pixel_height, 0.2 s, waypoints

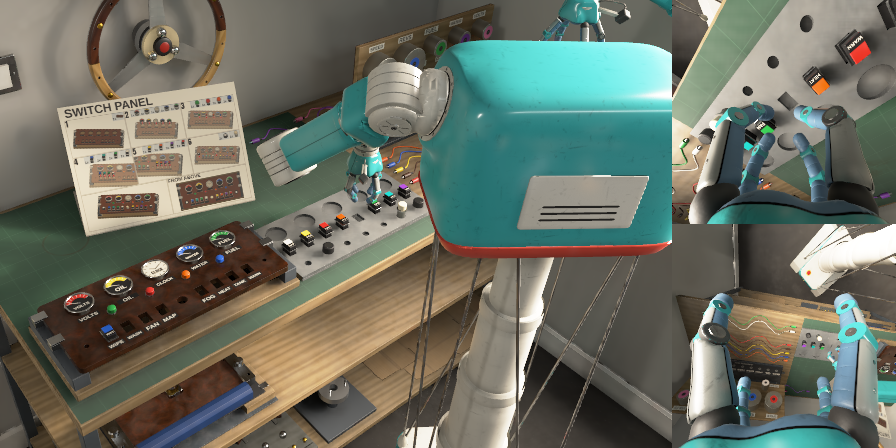R 536 637 1439, 0 100 0, -100 0 -9, 126, tips 0 -73 123, 72 0 123, 0 72 123, -72 0 123. L 124 1021 1421, 2 100 2, -76 3 -65, 35, tips 0 24 123, 24 0 123, 0 -24 123, -24 0 123. Base. Camera 1111, 4 62 79, 100 -6 0

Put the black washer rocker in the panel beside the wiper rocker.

R568052474 L376187085499500501501t500500500i500500500m500499501r500500501 B500500500
